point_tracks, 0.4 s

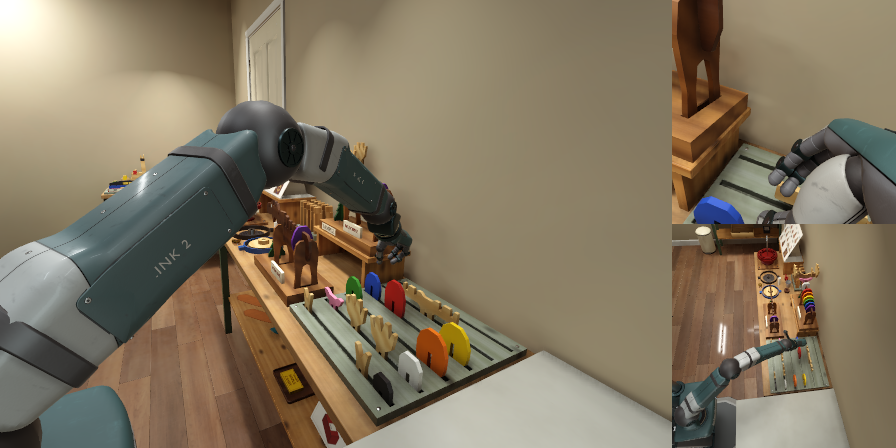R 136 94 867, -23 72 65, 91 -8 42, 23, tips 15 27 124, 24 66 125, 7 66 125. Base. Camera 1254, 3 -96 -26
0: (402.0, 225.9, 0.789)
1: (378.7, 259.0, 0.858)
2: (392.2, 257.0, 0.876)
3: (0.015, 0.027, 0.124)
4: (0.024, 0.066, 0.125)
5: (0.007, 0.066, 0.125)
base: (0.000, 0.000, 0.000)

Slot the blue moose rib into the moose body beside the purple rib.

0: (390.2, 232.6, 0.859)
1: (368.7, 262.7, 0.926)
2: (381.0, 260.4, 0.947)
